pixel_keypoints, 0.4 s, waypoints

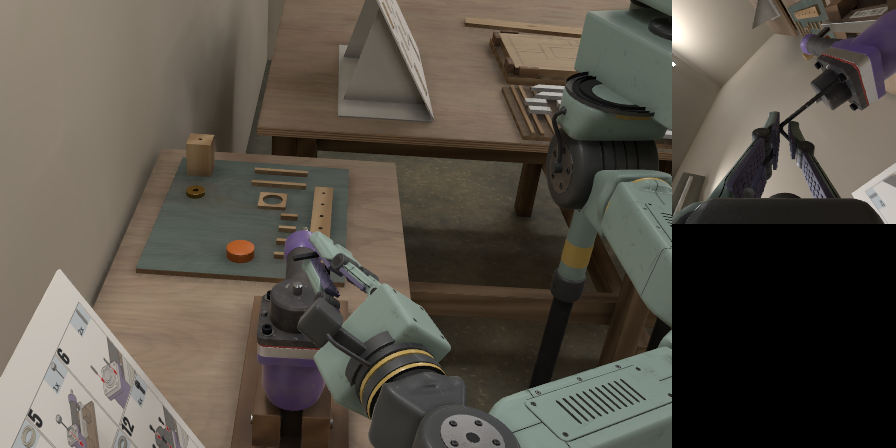R -8 36 716, -35 -52 78, -66 73 18, 10. Camera 666, 6 -85 -52

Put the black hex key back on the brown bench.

R544646479497510486483535483
